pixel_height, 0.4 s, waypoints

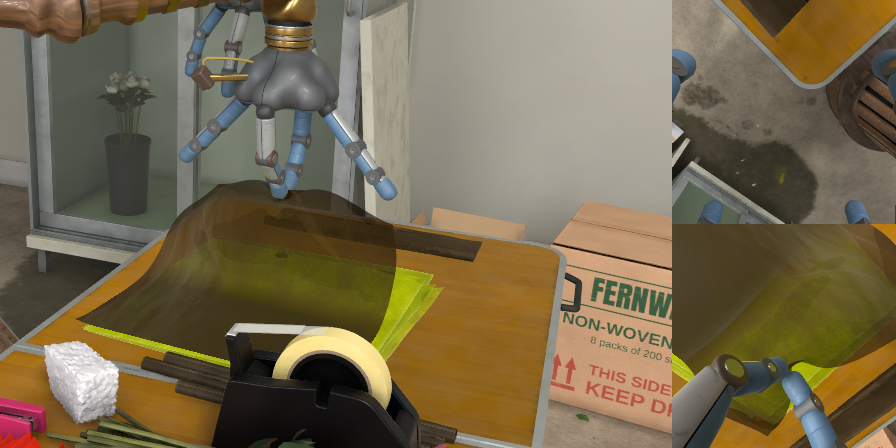R -46 381 1166, 1 100 0, 39 0 92, 0, tips 0 -8 178, 146 0 158, 0 11 179, -146 0 158. L -118 315 1540, 0 100 0, -27 0 -96, 195, tips 0 110 179, 110 0 179, 0 -110 179, -110 0 179. Camera 525, 2 35 94, 100 -6 0

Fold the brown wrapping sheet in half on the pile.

R278180151500500501500t500503498i500500500m500494497r500500500 L252074210500500500500
